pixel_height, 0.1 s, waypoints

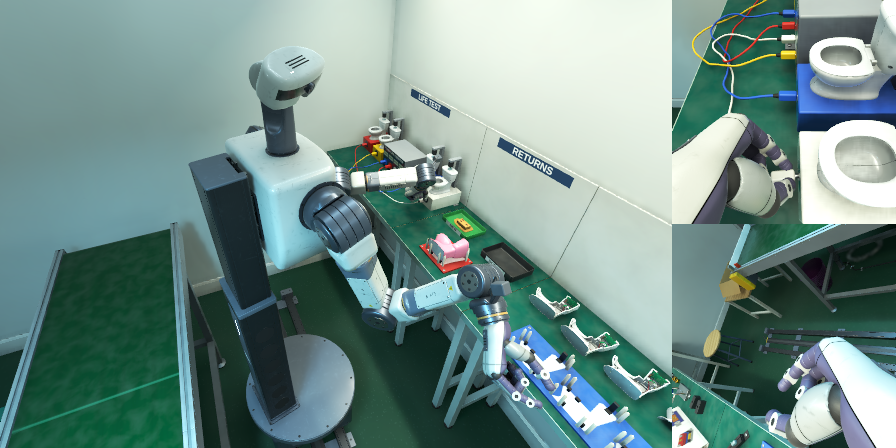R 358 643 302, 73 28 -62, -67 45 -58, 12, tips 15 28 124, 15 66 125, 6 43 74, -10 41 66, -22 39 59. L 351 849 1219, 51 84 17, 65 -24 -73, 0, tips 12 -38 123, 16 -59 126, 7 -45 63, -10 -43 56, -22 -42 51. Base. Camera 894, -1 63 78, 100 2 0

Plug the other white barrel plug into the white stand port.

R540392250500500500501t500500500i500500500m500500500r500500499l501500500 L414199043502522495500t506479491i505528487m500500500r500500500l501501501 B500500500
